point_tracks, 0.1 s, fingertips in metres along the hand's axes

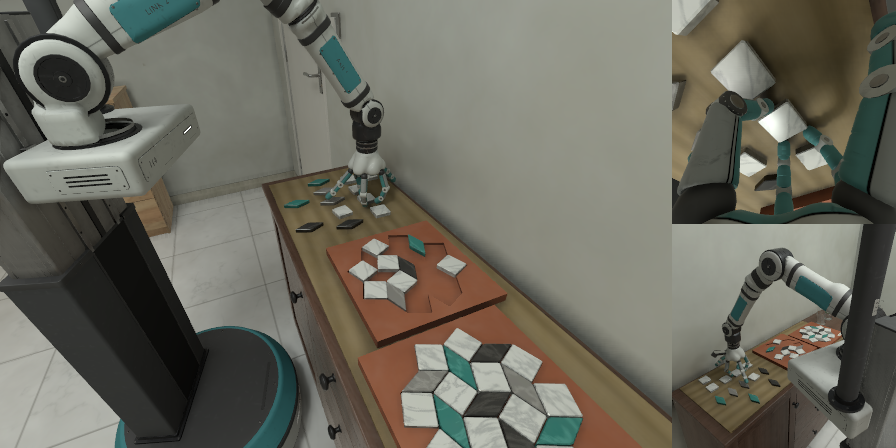R 94 -84 971, 6 82 57, 39 51 -77, 51, tips 0 -33 147, 112 -36 129, 20 27 147, -20 28 147, -111 -36 131. Base. Camera 1315, -6 -82 -57
0: (365.8, 158.6, 0.903)
1: (360.6, 190.5, 0.999)
2: (371.5, 200.8, 0.944)
3 thumb: (0.000, -0.033, 0.147)
4 index: (0.112, -0.036, 0.129)
5 middle: (0.020, 0.027, 0.147)
6 ring: (-0.020, 0.028, 0.147)
7 little: (-0.111, -0.036, 0.131)
base: (0.000, 0.000, 0.000)

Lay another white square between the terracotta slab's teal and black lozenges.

0: (365.8, 159.7, 0.905)
1: (361.9, 192.6, 0.994)
2: (370.1, 200.5, 0.952)
3 thumb: (0.000, -0.028, 0.147)
5 middle: (0.017, 0.023, 0.147)
6 ring: (-0.017, 0.024, 0.147)
7 little: (-0.113, -0.036, 0.129)
